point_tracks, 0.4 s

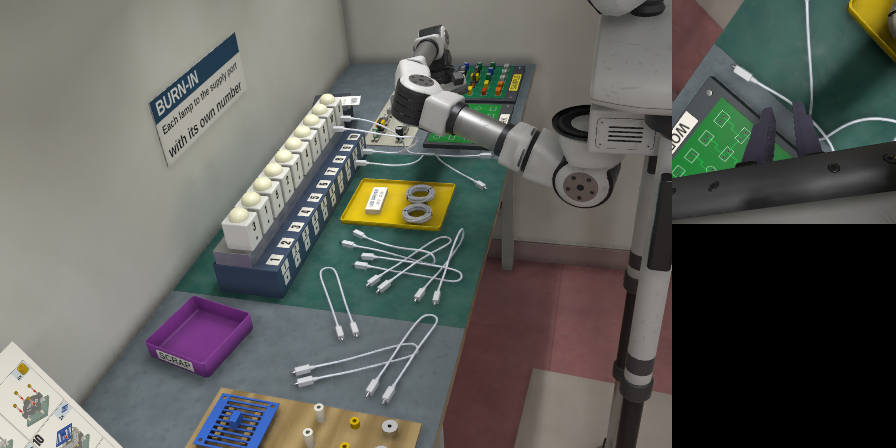R 301 -249 1797, 28 90 34, -80 42 -43, 20. Base. Camera 926, -13 -82 -56
0: (441.9, 80.3, 1.755)
1: (458.3, 122.8, 1.805)
2: (446.9, 128.4, 1.788)
base: (0.000, 0.000, 0.000)

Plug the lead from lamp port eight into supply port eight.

0: (459.4, 89.9, 1.747)
1: (476.5, 128.5, 1.811)
2: (472.7, 135.7, 1.782)
